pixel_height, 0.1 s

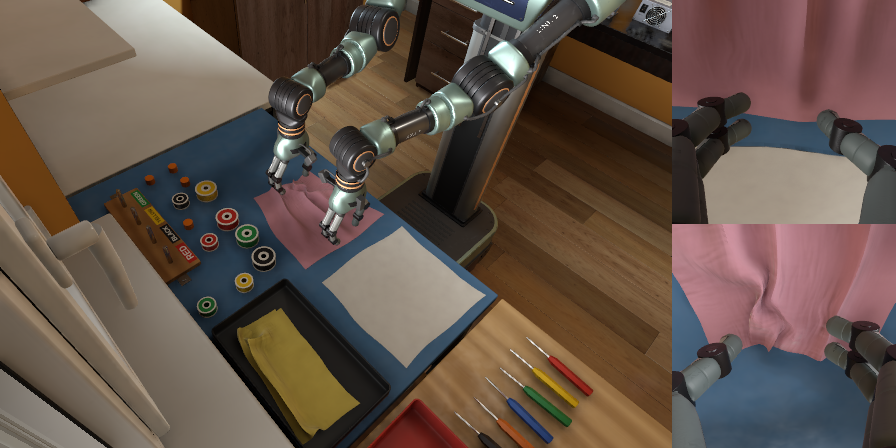R -64 795 793, 0 100 -1, -73 -1 -68, 66, tips 0 -42 145, 12 41 147, -12 41 147. L 63 800 645, 0 100 0, 73 0 68, 52, tips 0 35 145, 12 -34 147, -12 -34 147. Base. Camera 837, 4 77 63, 100 -5 0

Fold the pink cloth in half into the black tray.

R291177042498500503534t500484500i500517500m500517500 L344228037t500500500i500499500m500500500 B500500500
